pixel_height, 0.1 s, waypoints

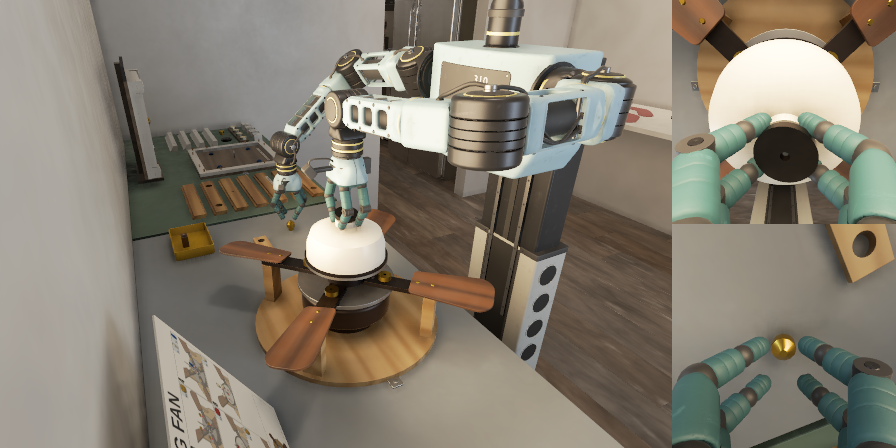R -151 583 1220, 0 100 0, -100 0 9, 22, tips 18 -19 131, 19 19 131, -19 19 131, -19 -19 131. L 17 389 786, -1 100 -1, -41 1 91, 19, tips 19 18 130, 19 -17 130, -19 -17 130, -19 18 129. Base. Camera 631, 0 46 89, 100 1 0

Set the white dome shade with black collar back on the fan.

R290221014500500500501t500501500i500500500m500501500r500500500 L346219237500500500485t498474488i503539475m504540472r504461475 B500500500
